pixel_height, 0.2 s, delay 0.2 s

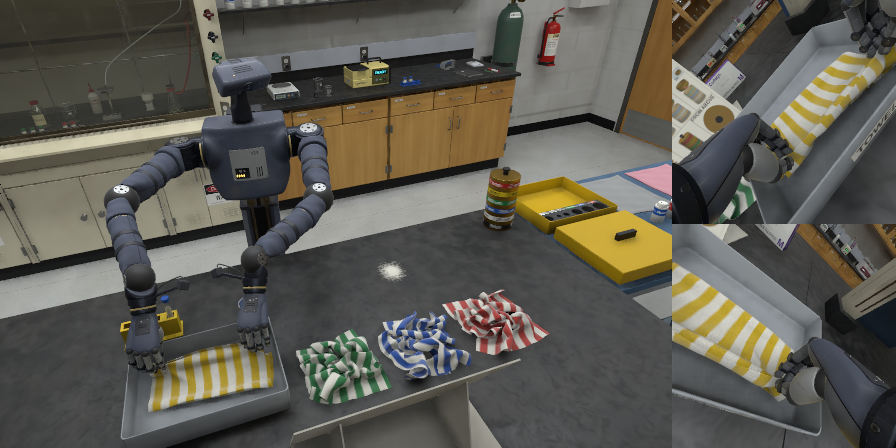R -486 845 743, -1 100 3, 19 3 -98, 0, tips 15 41 123, 21 56 126, 4 55 125, -13 55 122, -29 57 110. L -267 851 801, 0 100 -5, 4 5 100, 1, tips 15 -39 124, 20 -54 125, 4 -56 125, -13 -55 122, -29 -57 110. Base. Camera 899, -3 52 85, 100 5 0

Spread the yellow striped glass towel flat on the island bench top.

R159362054500500500527t500484501i500512499m500513501r500512500l501513499 L250343049500500500526t500513501i501486500m500488500r500487500l501487499 B500500500
